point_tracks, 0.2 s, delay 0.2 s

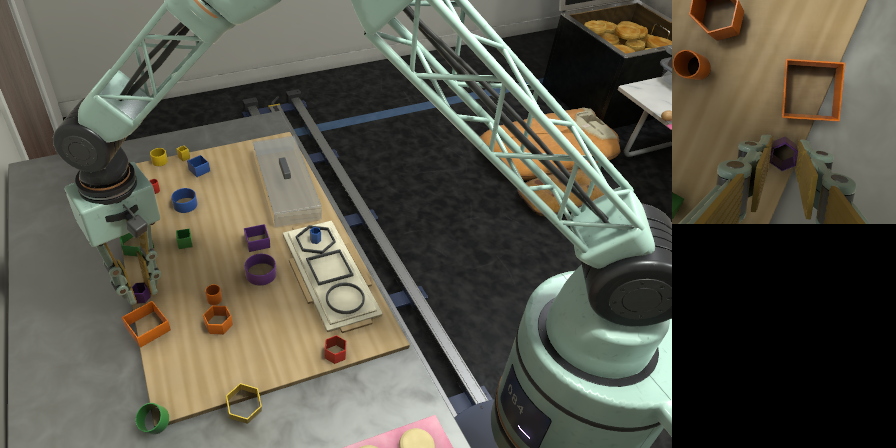R -365 114 1154, -1 73 68, -81 39 -44, 28. Base. Camera 925, 1 -73 -68
0: (123.5, 238.4, 1.072)
1: (149.7, 279.3, 1.164)
2: (125.2, 290.4, 1.144)
base: (0.000, 0.000, 0.000)

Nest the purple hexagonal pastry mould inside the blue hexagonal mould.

0: (122.3, 234.4, 1.065)
1: (146.6, 276.8, 1.156)
2: (126.1, 286.0, 1.139)
